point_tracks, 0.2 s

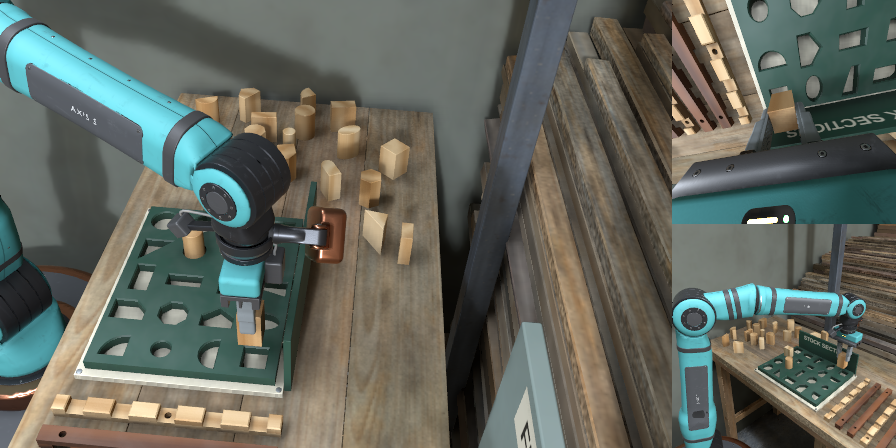R -113 117 886, -5 74 67, 7 -67 74, 31. Camera 791, 4 -75 -67
0: (245.4, 247.1, 0.805)
1: (246.1, 327.4, 0.867)
2: (252.4, 297.7, 0.905)

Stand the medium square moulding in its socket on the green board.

0: (248.3, 268.5, 0.818)
1: (251.1, 337.0, 0.891)
2: (253.6, 325.3, 0.906)
